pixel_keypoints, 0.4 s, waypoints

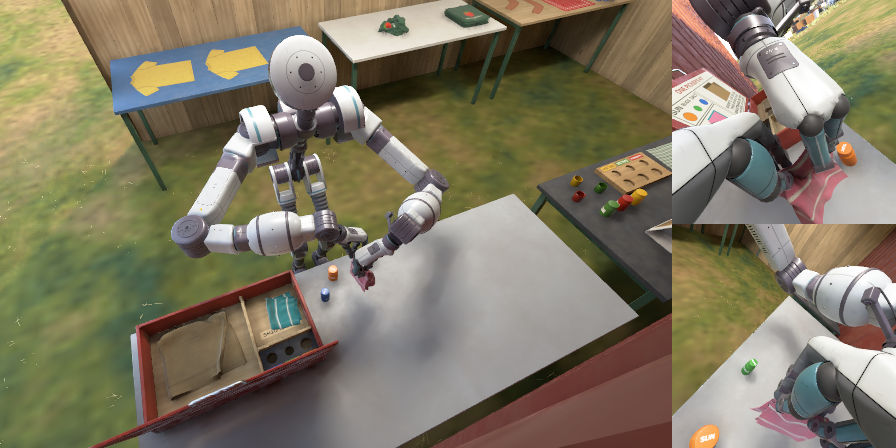R 68 115 1369, 2 71 71, 92 -29 27, 0, tips 20 49 154, 30 62 155, 5 64 155. L 106 172 1326, -6 63 77, 92 -28 29, 0, tips 22 -49 152, 30 -70 154, 6 -70 154. Base. Camera 1369, 0 -62 -78

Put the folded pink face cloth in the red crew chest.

R517511500t504521493i500488495m501493497 L531539500528566499525566501t500487496i499509497m500504498 B495446501
